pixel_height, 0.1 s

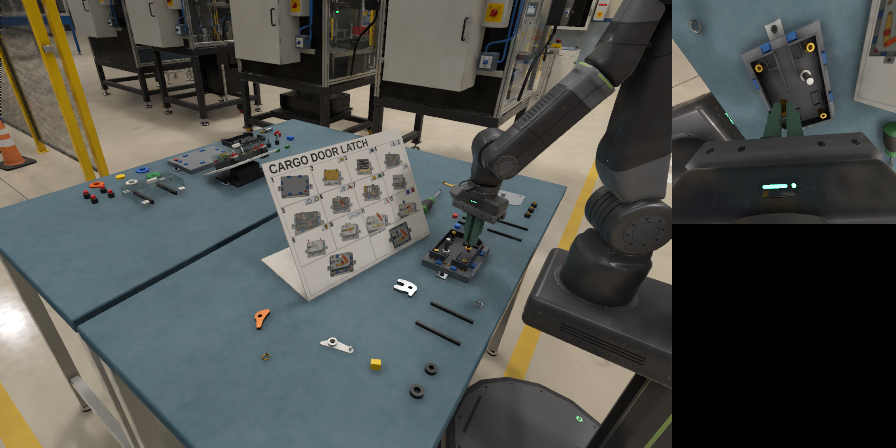R 335 486 751, 0 100 0, -62 0 79, 7. Base. Camera 553, 1 52 86, 100 -2 0

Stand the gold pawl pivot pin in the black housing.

R471237065500500500493 B500500500
